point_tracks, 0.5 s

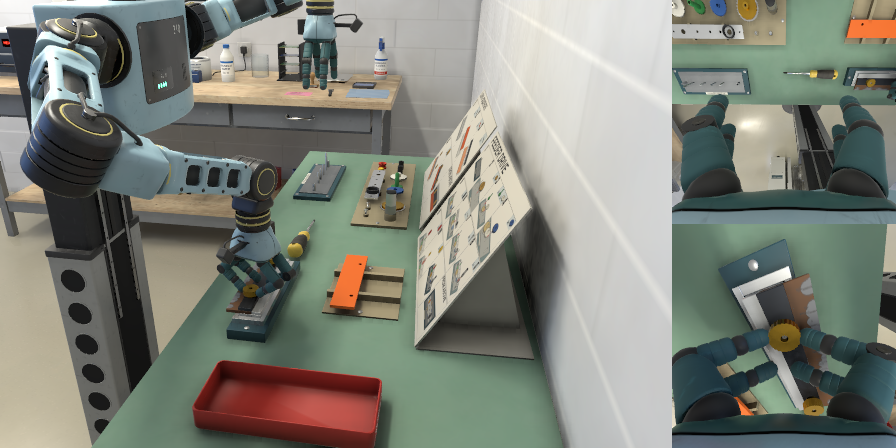R -140 125 1016, 0 91 42, -88 -20 44, 23, tips 19 -19 109, 19 20 109, -19 14 107, -19 -14 107. L -34 -325 1253, 0 91 41, -17 41 -90, 112, tips 19 66 131, 19 -66 131, -19 -66 131, -19 66 131. Base. Camera 577, 0 -91 -41
0: (253.2, 232.1, 0.966)
1: (267.0, 295.2, 1.006)
2: (247.6, 289.2, 1.025)
3: (0.019, -0.019, 0.109)
4: (0.019, 0.020, 0.109)
5: (-0.019, 0.014, 0.107)
6: (-0.019, -0.014, 0.107)
10: (319.3, 19.9, 1.203)
11: (313.6, 82.4, 1.194)
12: (325.4, 72.0, 1.312)
13: (0.019, 0.066, 0.131)
14: (0.019, -0.066, 0.131)
15: (-0.019, -0.066, 0.131)
16: (-0.019, 0.066, 0.131)
base: (0.000, 0.000, 0.000)

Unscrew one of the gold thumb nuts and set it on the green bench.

0: (239.3, 232.8, 0.962)
1: (250.0, 290.0, 1.021)
2: (237.7, 296.1, 1.002)
3: (0.019, -0.017, 0.107)
4: (0.019, 0.014, 0.107)
10: (319.3, 19.8, 1.203)
11: (313.6, 82.3, 1.193)
12: (325.4, 72.1, 1.311)
